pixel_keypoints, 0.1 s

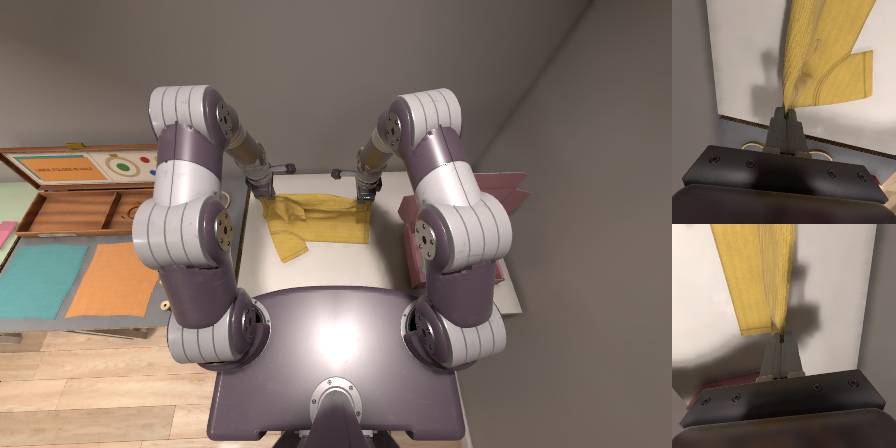R 84 -81 862, -3 36 93, -4 -93 36, 4. L -214 -94 859, 0 34 94, 3 94 -34, 4. Base. Head 0 62. Camera 1650, 0 -47 -88

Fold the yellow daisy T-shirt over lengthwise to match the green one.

R529439492525470495524464491 L423435491433465494433459490 B500500500
